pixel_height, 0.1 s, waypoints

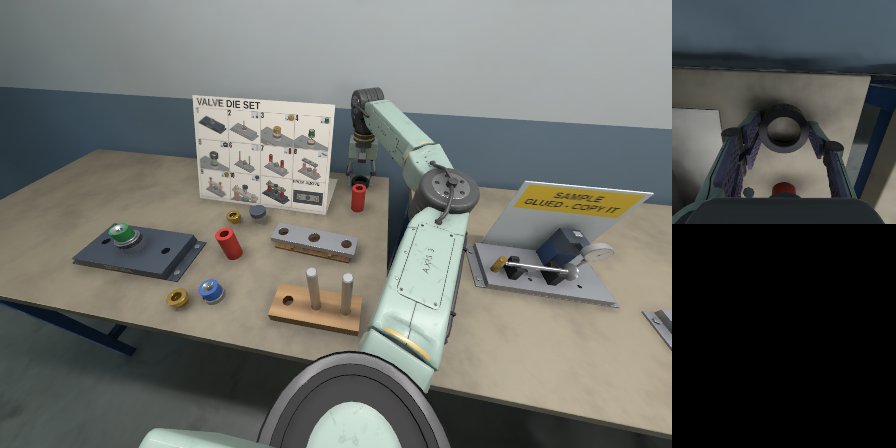R 84 448 645, 0 100 0, 99 0 -14, 59. Base. Head 10 46. Camera 470, 0 72 70, 100 0 0

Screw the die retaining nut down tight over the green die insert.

R359180021500501500490 B499500500 E503498
